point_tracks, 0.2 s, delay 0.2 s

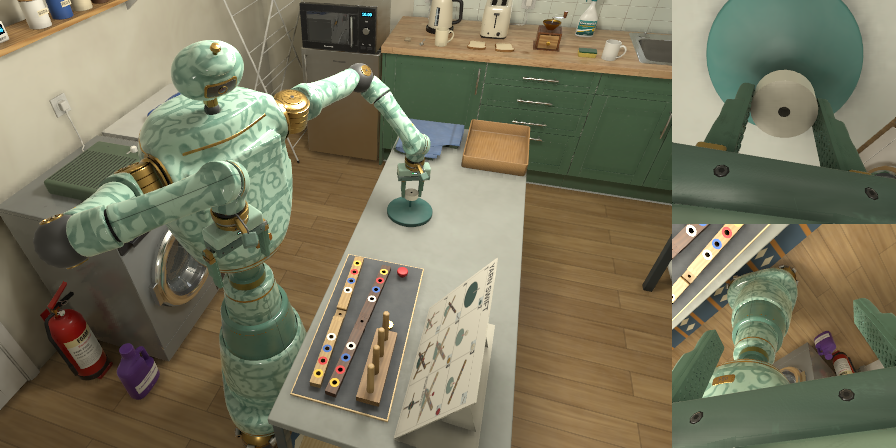R -193 85 965, 3 76 65, -69 49 -53, 110. L 276 -112 1712, 3 75 67, -100 3 0, 49. Base. Camera 1127, -3 -76 -65
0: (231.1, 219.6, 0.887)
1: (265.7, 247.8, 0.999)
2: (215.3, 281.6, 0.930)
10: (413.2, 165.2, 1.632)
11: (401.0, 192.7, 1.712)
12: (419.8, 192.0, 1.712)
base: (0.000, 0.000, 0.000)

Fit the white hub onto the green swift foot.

0: (231.2, 219.7, 0.886)
1: (265.8, 247.8, 0.999)
2: (215.4, 281.7, 0.930)
10: (413.3, 166.1, 1.635)
11: (402.4, 193.5, 1.715)
12: (418.6, 193.0, 1.715)
